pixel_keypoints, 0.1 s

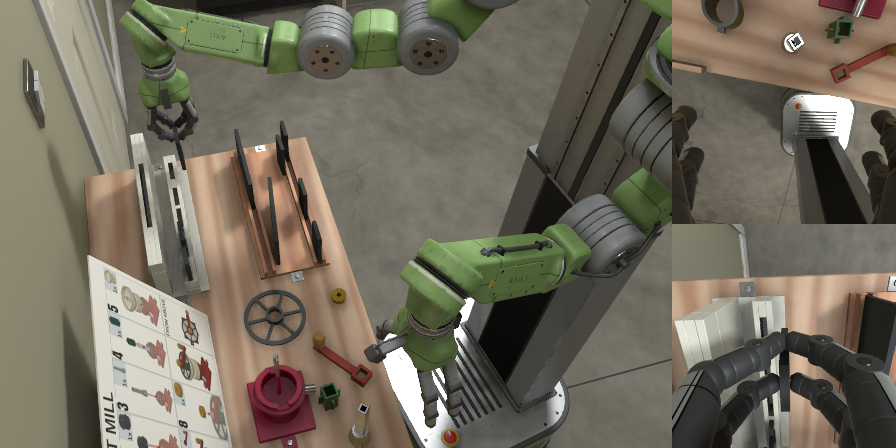R -324 -191 1373, -1 60 80, 97 -20 16, 0, tips 18 -5 146, 18 8 146, -18 11 146, -18 -10 146. L 117 212 997, -2 60 80, -43 -73 53, 126, tips 18 74 147, 18 -74 147, -18 -74 147, -18 74 147. Base. Camera 2009, 2 -60 -80

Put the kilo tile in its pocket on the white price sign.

R321295508326363508336361508t500503499i500496498m500496498r500505498 L589658500 B500500500
